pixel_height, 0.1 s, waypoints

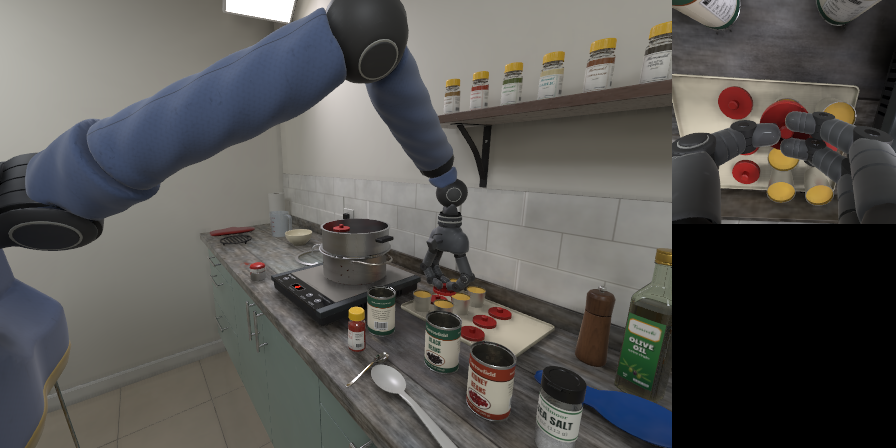R 296 362 781, 0 100 1, -55 -1 84, 2, tips 0 -15 159, 15 11 161, -15 7 160. Base. Camera 468, -1 22 98, 100 3 0

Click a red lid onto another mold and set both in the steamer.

R445287106500499500498t500504498i500494497m500500500 B500500500
